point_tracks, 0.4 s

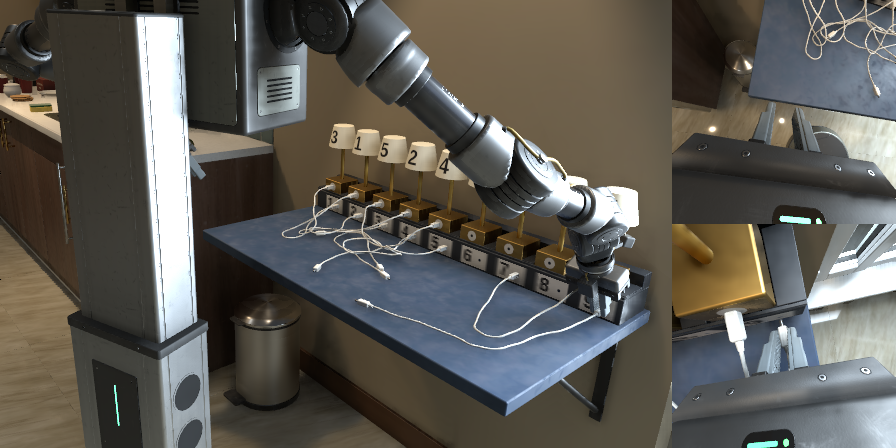R 554 176 1263, 31 76 57, 65 27 -71, 12. L -364 -135 1576, 42 67 61, 61 28 -74, 25. Base. Camera 604, 3 -94 -33
0: (594.9, 266.1, 1.194)
1: (591.4, 304.1, 1.275)
2: (606.0, 309.8, 1.252)
10: (169.0, 136.6, 1.503)
11: (199.9, 173.3, 1.560)
12: (192.3, 169.6, 1.593)
base: (0.000, 0.000, 0.000)

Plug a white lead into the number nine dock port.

0: (598.8, 264.8, 1.206)
1: (597.8, 303.6, 1.282)
2: (606.9, 307.0, 1.267)
10: (169.1, 136.7, 1.504)
11: (199.9, 173.3, 1.560)
12: (192.4, 169.6, 1.593)
